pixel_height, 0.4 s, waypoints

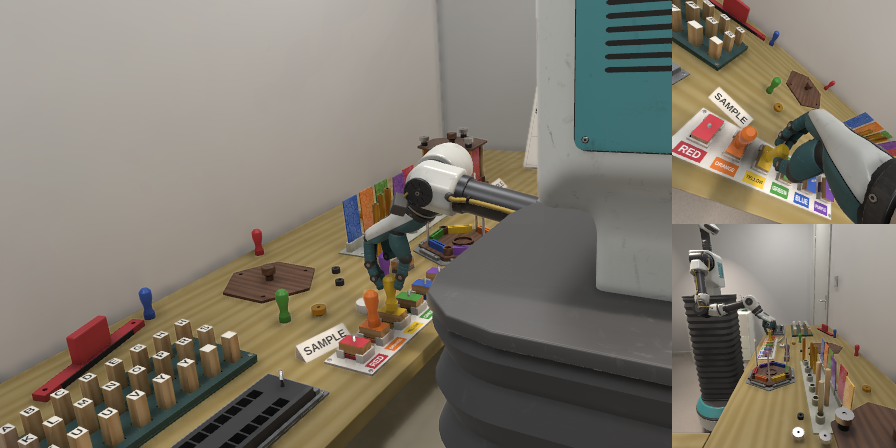R 44 461 1055, -1 100 -1, -80 0 61, 14, tips 14 31 124, 24 60 126, 6 61 125, -10 41 57, -22 42 52. Base. Camera 546, -3 32 95, 99 10 0

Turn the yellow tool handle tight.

R390283079500574499486t505525491i497485494m500489496r499501500l500500500 B500500500
